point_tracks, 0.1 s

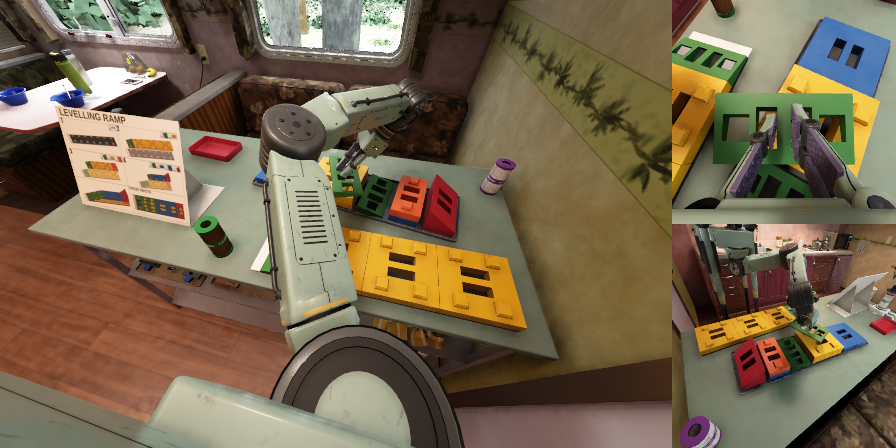R 29 -168 691, -60 55 58, -9 -77 64, 17. Base. Head 14 50. Camera 544, 0 -64 -77
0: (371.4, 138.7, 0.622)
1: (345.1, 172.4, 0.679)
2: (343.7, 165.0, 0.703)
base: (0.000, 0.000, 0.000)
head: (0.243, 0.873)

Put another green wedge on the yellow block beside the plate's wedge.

0: (368.9, 138.9, 0.620)
1: (343.8, 173.4, 0.675)
2: (342.0, 169.5, 0.687)
